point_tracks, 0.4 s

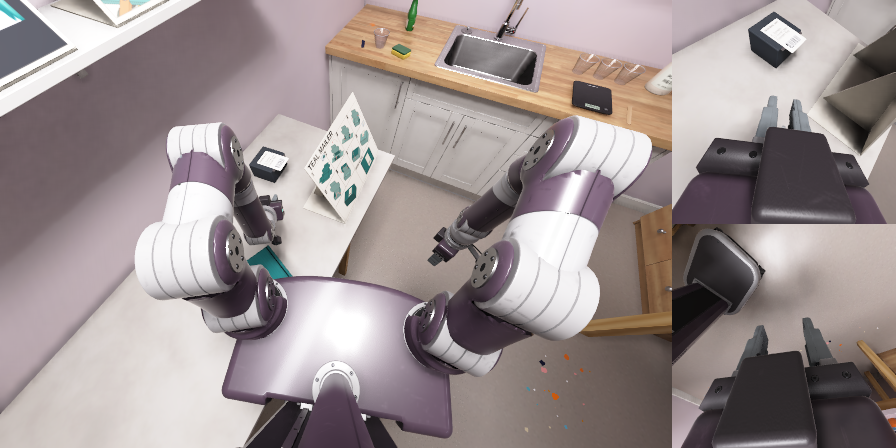R 324 97 748, 1 46 89, 73 -62 31, 52. L -219 -82 804, -10 -46 88, 99 -12 5, 20. Base. Camera 847, 0 -46 -89
0: (454.6, 238.7, 0.642)
1: (431.0, 261.3, 0.737)
2: (444.4, 246.5, 0.760)
10: (264.7, 213.8, 0.698)
11: (276.3, 198.2, 0.806)
12: (264.4, 199.6, 0.803)
base: (0.000, 0.000, 0.000)

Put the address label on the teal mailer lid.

0: (454.5, 239.3, 0.640)
1: (430.9, 261.8, 0.736)
2: (444.4, 246.9, 0.758)
10: (264.1, 214.3, 0.697)
11: (275.8, 198.6, 0.804)
12: (263.9, 200.0, 0.802)
base: (0.006, 0.000, -0.020)
